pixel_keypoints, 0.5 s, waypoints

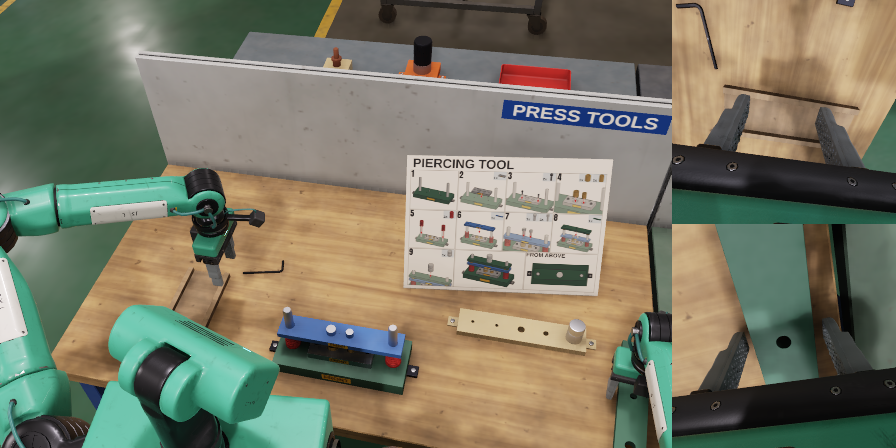R 564 329 1312, 7 69 72, 94 19 -27, 71. L -230 87 1417, 6 69 72, -24 71 -66, 64. Base. Camera 1231, -6 -69 -72

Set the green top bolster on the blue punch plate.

R810706501779752497807763506 L376502500380585501395540500 B500500500
